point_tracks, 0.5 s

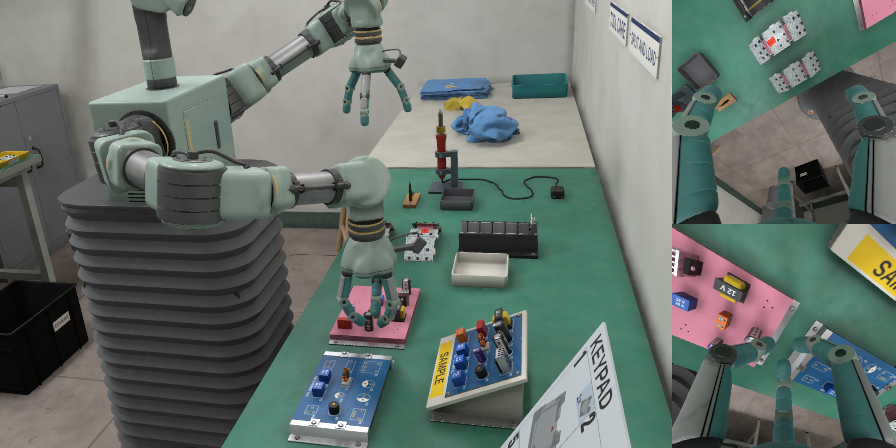R 63 156 1144, 8 93 36, -26 37 -89, 25, tips 0 -20 146, 17 10 147, -18 10 147. L 83 -254 1507, 8 93 37, -26 38 -89, 142, tips 0 82 147, 71 -41 147, -71 -41 147. Base. Camera 637, -8 -93 -37
0: (367.1, 250.3, 1.101)
1: (374.4, 308.1, 1.164)
2: (368.8, 320.9, 1.124)
3: (0.000, -0.020, 0.146)
4: (0.017, 0.010, 0.147)
5: (-0.018, 0.010, 0.147)
10: (368.4, 55.9, 1.463)
11: (363.8, 118.7, 1.435)
12: (379.1, 102.4, 1.579)
13: (0.000, 0.082, 0.147)
14: (0.071, -0.041, 0.147)
15: (-0.071, -0.041, 0.147)
base: (0.000, 0.000, 0.000)

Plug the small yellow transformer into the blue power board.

0: (391.5, 233.2, 1.171)
1: (390.9, 288.9, 1.235)
2: (399.5, 299.5, 1.194)
4: (0.016, 0.010, 0.147)
10: (368.5, 55.9, 1.464)
11: (363.8, 118.6, 1.436)
12: (379.1, 102.4, 1.580)
